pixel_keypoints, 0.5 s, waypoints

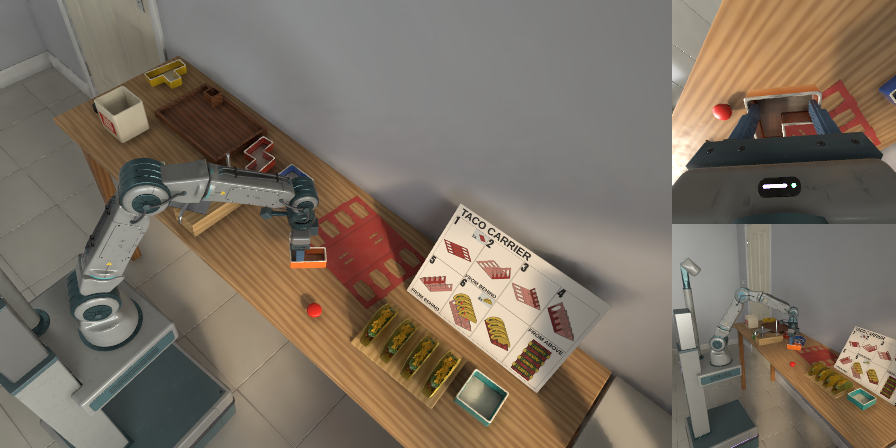R -99 64 1440, -8 59 80, -6 -80 59, 71. Base. Camera 1300, 7 -60 -80

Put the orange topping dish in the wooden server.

R464493500463556498462511502 B518501574
